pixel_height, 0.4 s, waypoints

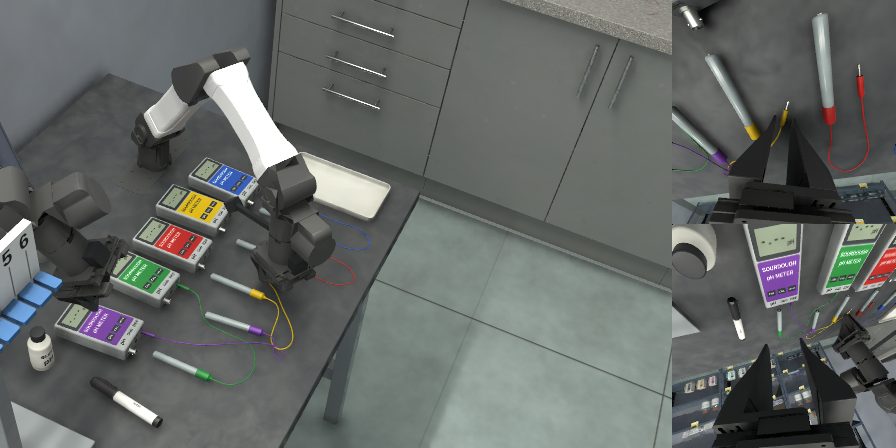R -243 1070 870, 54 84 6, 20 -19 96, 40. L 18 1199 1054, 2 100 -4, 78 1 63, 21. Camera 1215, 9 71 70, 99 -12 0

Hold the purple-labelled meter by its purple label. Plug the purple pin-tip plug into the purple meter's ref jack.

L266275012500500500500
